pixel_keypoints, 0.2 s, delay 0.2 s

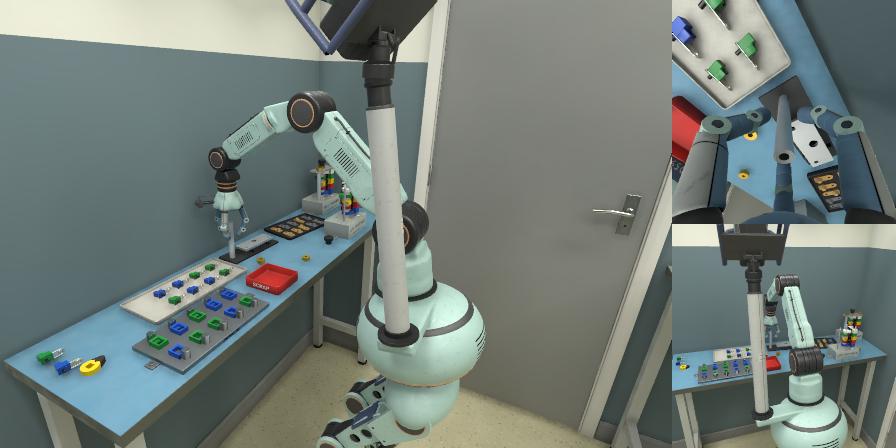R -349 31 1281, -3 93 36, 5 -36 93, 35, tips 0 -26 146, 22 13 147, -22 13 146. Base. Camera 597, 3 -93 -36

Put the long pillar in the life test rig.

R392468504393521512396516496t500511500i489493498m511494499 B500500500
